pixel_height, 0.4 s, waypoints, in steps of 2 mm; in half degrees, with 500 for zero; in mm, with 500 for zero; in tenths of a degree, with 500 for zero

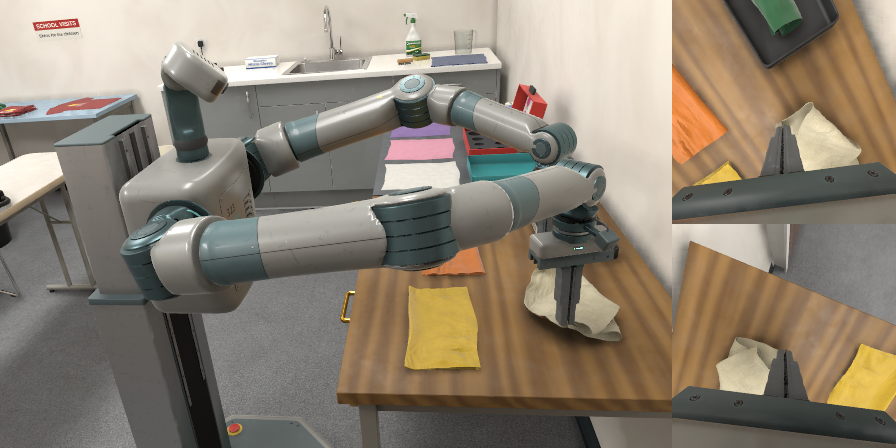R 362 611 843, 1 100 0, -100 1 -9, 2. L 396 609 1048, 2 100 0, 86 -2 -52, 2. Base. Camera 1497, -4 42 91, 100 9 0

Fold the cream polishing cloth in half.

R566292468499506494502 L546238469499488495498 B500501500
